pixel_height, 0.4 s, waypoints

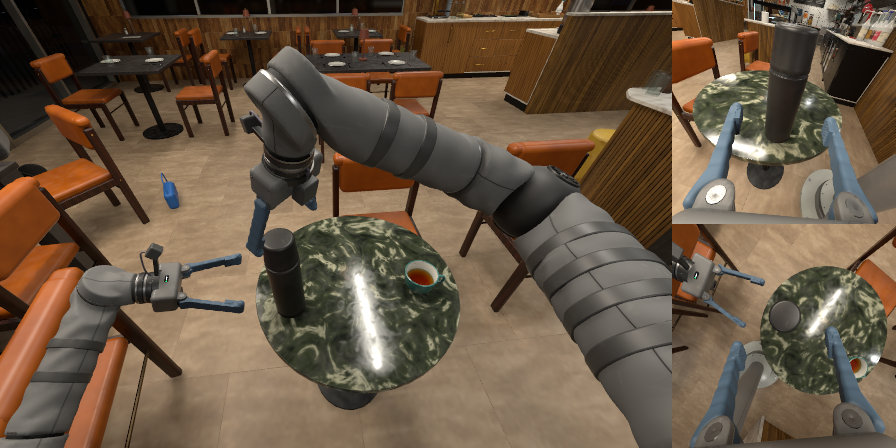R -95 335 368, -20 94 27, 62 -9 78, 124. L -228 524 378, 92 27 28, 29 0 -96, 124. Camera 683, 0 67 74, 100 0 0

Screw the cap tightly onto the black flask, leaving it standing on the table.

R295231361517492508500 L224276183500501500500
